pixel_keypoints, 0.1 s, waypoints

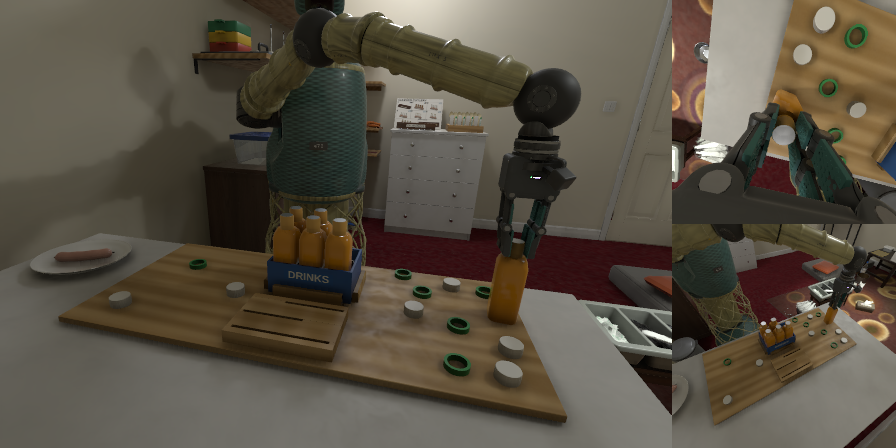R 310 32 593, -3 95 32, -97 -10 21, 24. Camera 373, 3 -95 -32

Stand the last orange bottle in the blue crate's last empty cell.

R691403492683509497670507489
